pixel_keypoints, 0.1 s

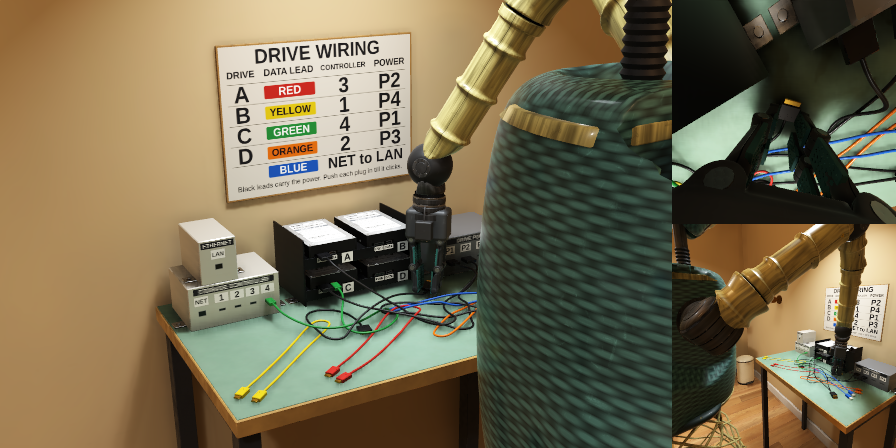R 180 112 1587, 0 97 23, 94 7 -32, 23. Base. Camera 619, -3 -95 -30

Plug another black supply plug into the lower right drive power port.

R591495500581583499599585500 B500500500
